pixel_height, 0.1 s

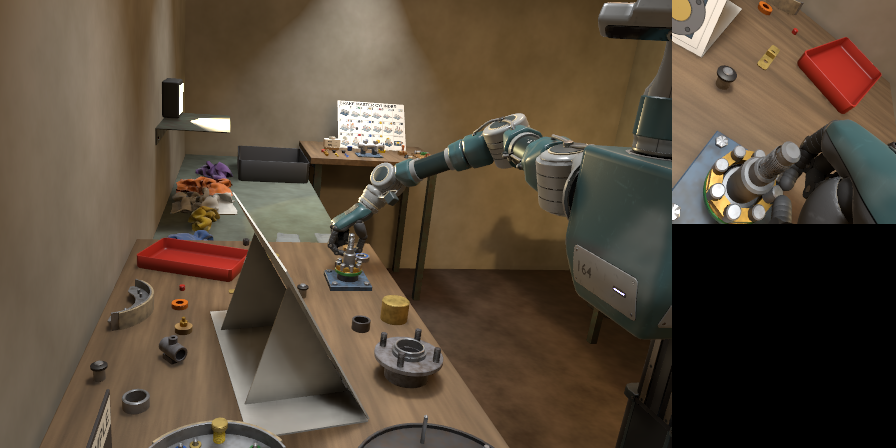R 65 498 1344, 4 100 -6, -98 3 -18, 1, tips 18 34 106, 19 55 109, 6 45 63, -10 42 56, -22 42 51. Base. Camera 555, 2 29 96, 100 -8 0

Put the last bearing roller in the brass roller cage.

R344253064501500500499t500505497i501493496m500500500r500499501l500500500 B500500500
